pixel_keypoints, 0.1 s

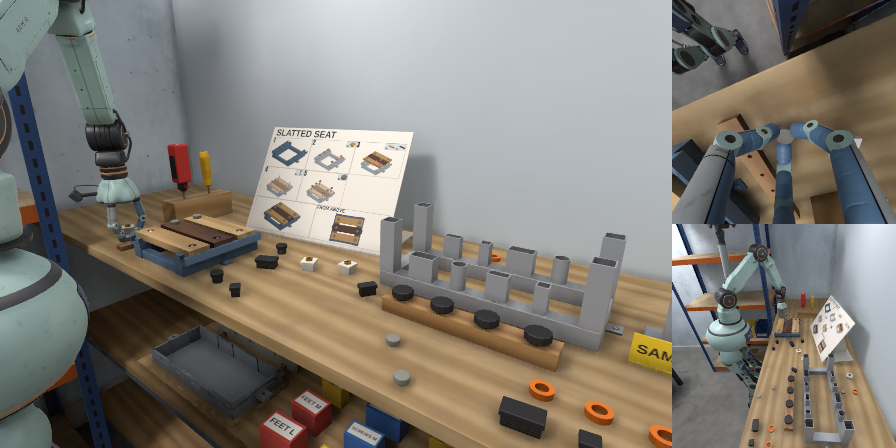R -539 28 1047, 2 95 30, 1 -30 95, 15, tips 0 -14 146, 15 8 146, -14 8 146. Base. Camera 354, -2 -95 -30

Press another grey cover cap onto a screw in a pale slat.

R282445498288514505292511492t500509496i490494495m510494494 B500500500
